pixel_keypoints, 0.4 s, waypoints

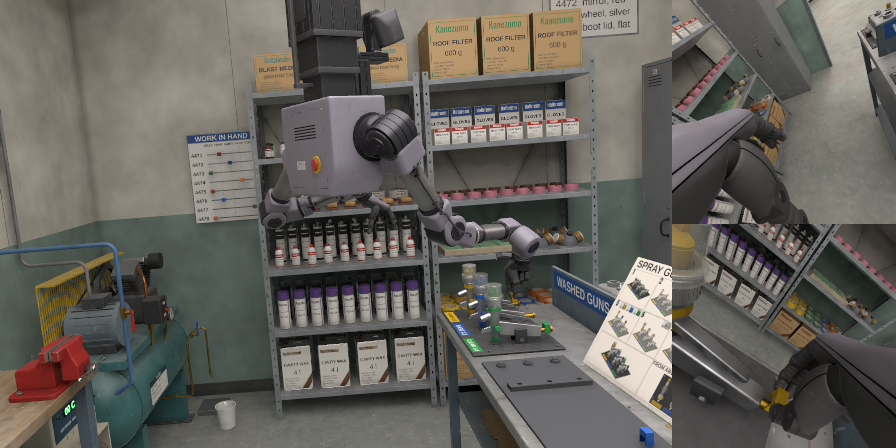R 594 233 1825, 7 99 13, 5 -13 99, 15, tips 15 31 124, 22 61 125, 5 61 125, -12 43 56, -28 40 51. L 175 19 2084, 8 99 13, -86 13 -50, 96, tips 15 12 123, 26 -105 124, 5 -106 125, -16 -106 122, -40 -102 103. Base. Camera 583, -8 -99 -13

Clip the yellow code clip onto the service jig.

R674555501676608505675605497t504531486i499483493m500485492r500500500l500500500 L542459500
